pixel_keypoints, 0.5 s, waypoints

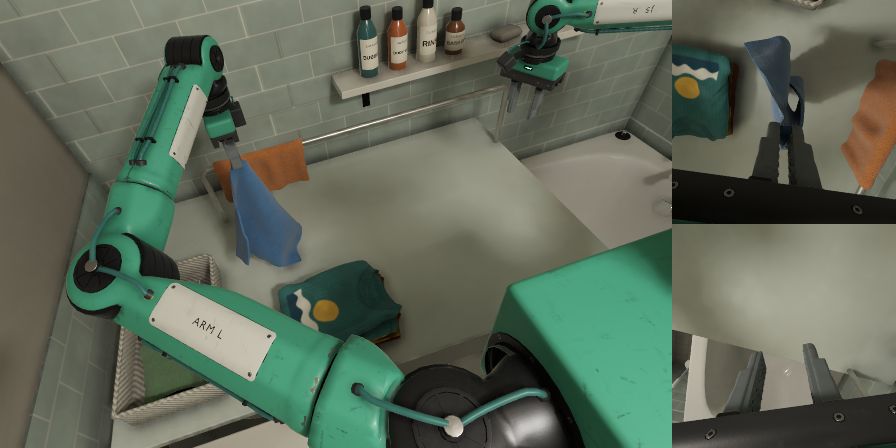R 408 -251 847, 12 65 75, -68 -49 54, 36. L -204 -130 783, 13 67 74, -33 -67 67, 9. Base. Camera 820, -13 -66 -74

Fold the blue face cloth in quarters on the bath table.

R715242506710329504688315506 L412273463429356465432364469 B500500500
